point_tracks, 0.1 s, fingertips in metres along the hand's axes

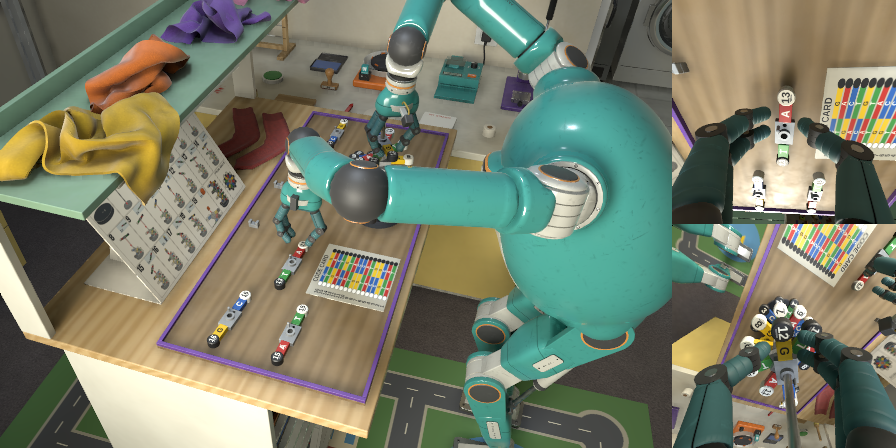R 117 -168 1253, -7 71 71, -97 13 -22, 29, tips 0 -24 146, 12 23 147, -12 22 147. L -81 29 1283, -8 79 61, 92 29 -25, 29, tips 0 24 146, 12 -22 147, -12 -23 147. Base. Camera 930, 0 -75 -66
0: (397.1, 97.7, 1.168)
1: (399.7, 144.2, 1.258)
2: (378.2, 146.4, 1.247)
3 thumb: (0.000, -0.024, 0.146)
4 index: (0.012, 0.023, 0.147)
5 middle: (-0.012, 0.022, 0.147)
10: (300.7, 191.8, 1.210)
11: (308.5, 239.5, 1.277)
12: (288.3, 233.0, 1.289)
13 thumb: (0.000, 0.024, 0.146)
14 index: (0.012, -0.022, 0.147)
15 middle: (-0.012, -0.023, 0.147)
base: (0.000, 0.000, 0.000)

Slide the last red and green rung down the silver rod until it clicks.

0: (393.2, 91.1, 1.159)
1: (395.9, 136.7, 1.253)
2: (374.2, 139.3, 1.241)
5 middle: (-0.012, 0.023, 0.146)
10: (301.1, 200.0, 1.224)
11: (308.7, 246.7, 1.292)
12: (288.8, 240.2, 1.304)
14 index: (0.012, -0.023, 0.147)
15 middle: (-0.012, -0.022, 0.146)
